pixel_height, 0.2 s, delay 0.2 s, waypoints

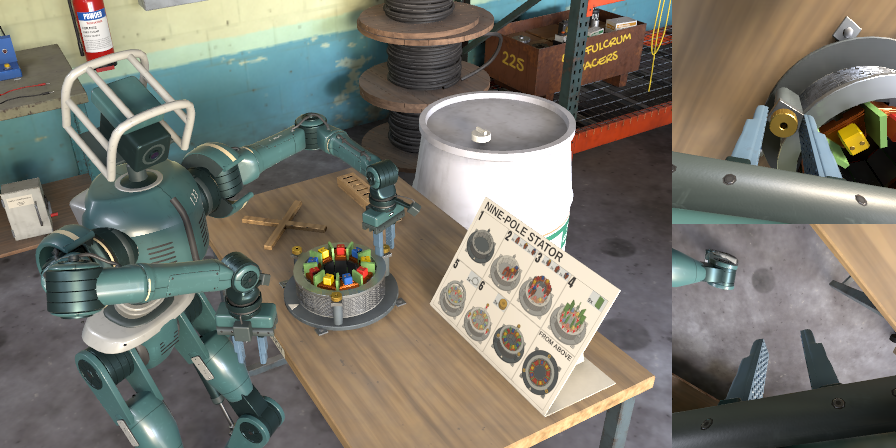R -217 982 1090, 1 100 1, 99 0 -11, 34. L 72 1032 1534, 1 100 -1, -67 0 -74, 33. Base. Camera 1130, -3 53 85, 100 5 0

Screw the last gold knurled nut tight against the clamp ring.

R251355147499499502500 L384246097499389501500 B500500500
